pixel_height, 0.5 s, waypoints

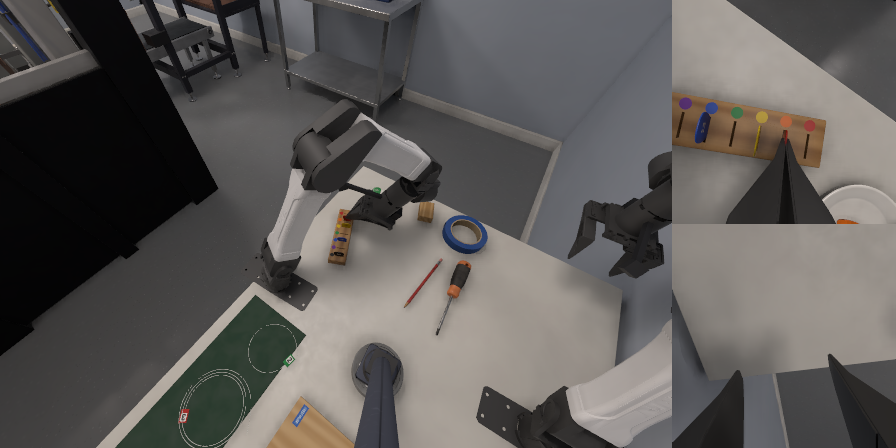R 541 508 255, 0 100 2, -85 -1 52, 75. L 36 591 441, -47 87 10, 20 0 98, 0. Camera 635, 0 82 57, 100 0 0

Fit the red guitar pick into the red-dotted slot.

R592262127 L349207064499500498499
